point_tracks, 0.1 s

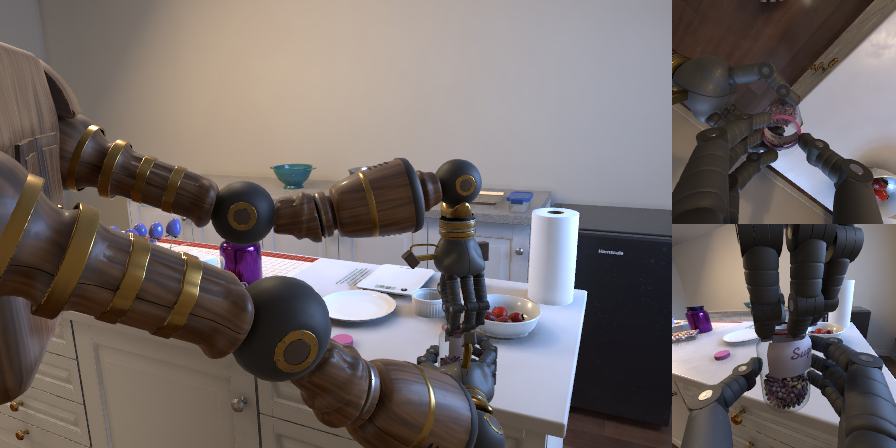R 202 219 913, 10 -26 96, 99 -1 -11, 47, tips 0 -32 145, 23 34 147, 0 33 146, -23 32 146. L 205 162 908, 4 98 19, -20 -18 96, 38, tips 0 25 144, 23 -23 147, 0 -31 147, -23 -13 143. Camera 540, -3 -97 -24
0: (462.5, 390.9, 0.798)
1: (433.6, 351.3, 0.917)
2: (473.8, 351.9, 0.910)
3: (0.000, -0.032, 0.145)
4: (0.023, 0.034, 0.147)
5: (0.000, 0.033, 0.146)
6: (-0.023, 0.032, 0.146)
10: (456.2, 250.1, 0.885)
11: (449.2, 313.3, 0.935)
12: (463.5, 325.3, 0.880)
13: (0.000, 0.025, 0.144)
14: (0.023, -0.023, 0.147)
15: (0.000, -0.031, 0.147)
16: (-0.023, -0.013, 0.143)

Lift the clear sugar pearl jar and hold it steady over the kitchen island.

0: (462.7, 392.6, 0.796)
1: (438.3, 352.7, 0.914)
2: (469.7, 353.3, 0.908)
3: (0.000, -0.006, 0.136)
4: (0.023, 0.017, 0.143)
5: (0.000, 0.015, 0.143)
6: (-0.023, 0.016, 0.142)
10: (455.8, 250.7, 0.882)
11: (447.9, 313.1, 0.937)
12: (464.2, 327.0, 0.873)
13: (0.000, 0.030, 0.144)
14: (0.023, -0.030, 0.146)
15: (0.000, -0.037, 0.147)
16: (-0.023, -0.022, 0.144)
